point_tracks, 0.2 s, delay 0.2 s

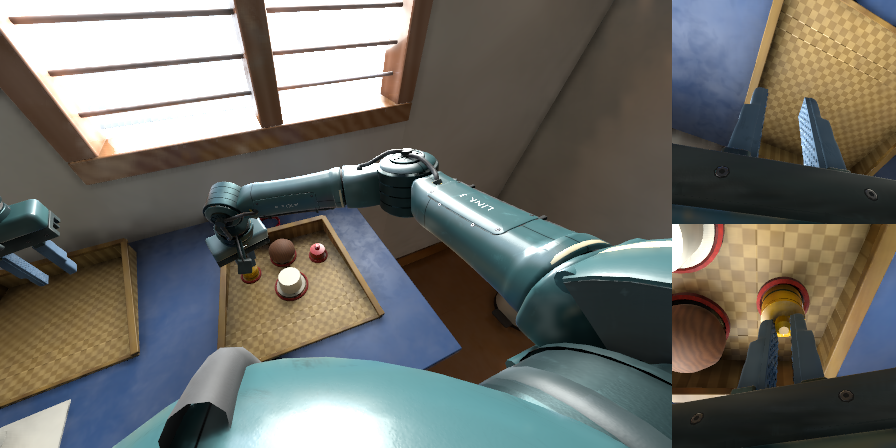R -211 93 588, -11 61 79, -79 43 -44, 13. L -476 80 418, 0 69 72, -80 43 -41, 28. Base. Camera 537, 0 -70 -71
0: (235.8, 233.3, 0.494)
1: (252.5, 258.9, 0.595)
2: (239.5, 265.8, 0.581)
10: (-21.0, 220.8, 0.332)
11: (34.2, 278.1, 0.408)
12: (70.7, 263.4, 0.428)
base: (0.000, 0.000, 0.000)

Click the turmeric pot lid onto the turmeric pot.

0: (237.0, 236.6, 0.501)
1: (250.8, 262.7, 0.600)
2: (243.0, 266.9, 0.591)
